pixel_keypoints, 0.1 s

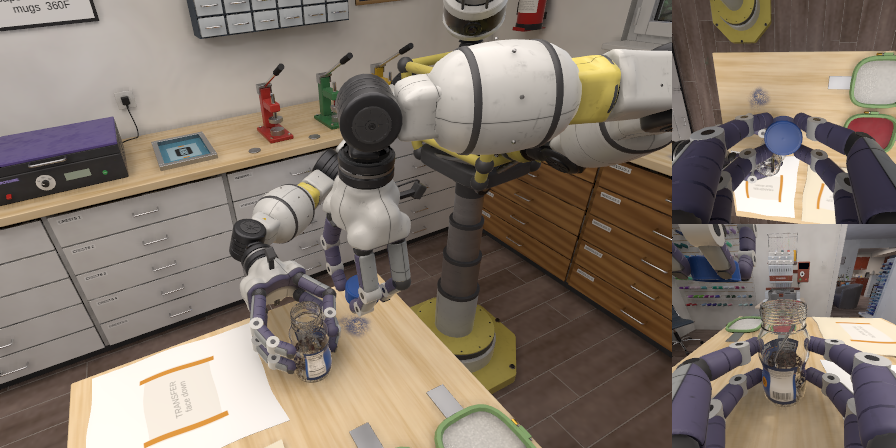R -53 246 859, 50 61 -62, -86 31 -40, 69, tips 30 -47 234, 29 47 234, -29 49 234, -29 -48 234. L 50 116 781, 2 80 60, 44 54 -72, 33, tips 30 28 234, 29 -31 234, -29 -30 234, -29 29 234. Camera 729, -6 -84 -53

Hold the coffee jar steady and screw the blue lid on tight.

R448615500489667497456691504t500527492i500460488m500460488r500539488 L498523494506606508491590485t499475490i500537485m500536485r500466486
